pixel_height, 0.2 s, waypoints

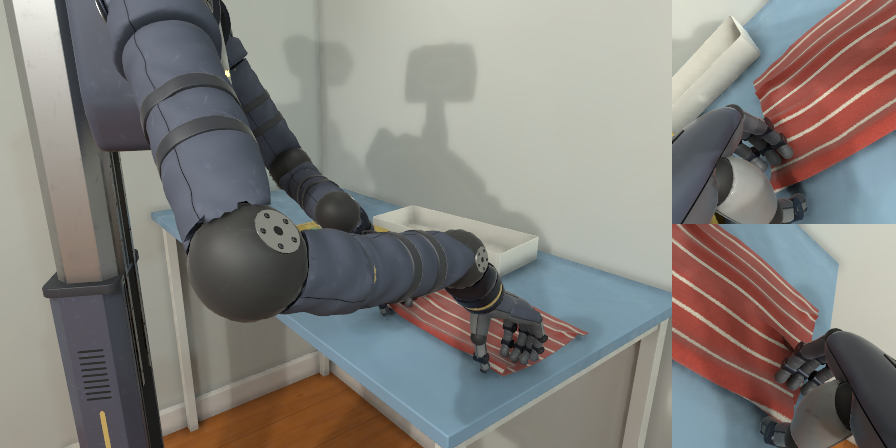R 229 426 673, 5 100 4, 82 -6 57, 36, tips 15 22 124, 21 72 125, 4 73 125, -12 73 121, -27 75 110. L 100 426 853, 4 100 4, -82 6 -57, 36, tips 15 -21 124, 21 -72 125, 4 -73 125, -13 -73 122, -27 -75 110. Base. Camera 442, -1 30 95, 100 2 0

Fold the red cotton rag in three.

R496358012500500500501t500501500i500500500m500500500r500494500l500495500 L395304014499500500498t501498500i500501500r500506500l500505500 B500500500
